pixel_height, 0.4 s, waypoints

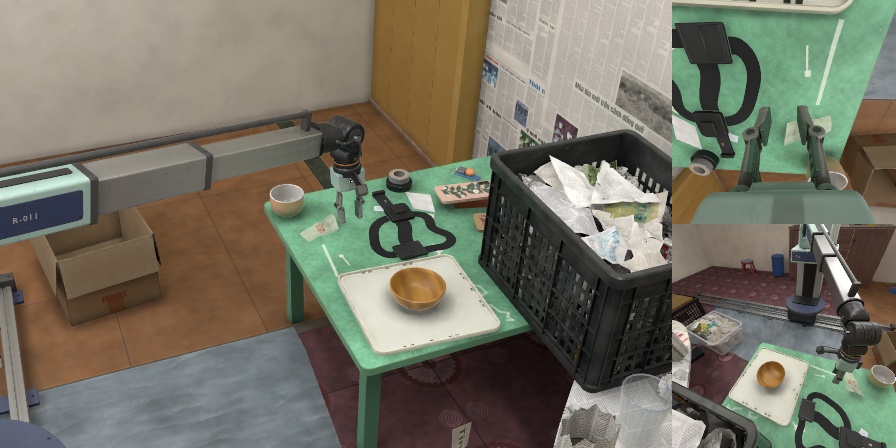R 51 1168 1732, 7 100 -1, -91 6 -40, 34. Camera 1265, 1 57 82, 100 -1 0

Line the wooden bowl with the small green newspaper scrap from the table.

R332197080501516509500
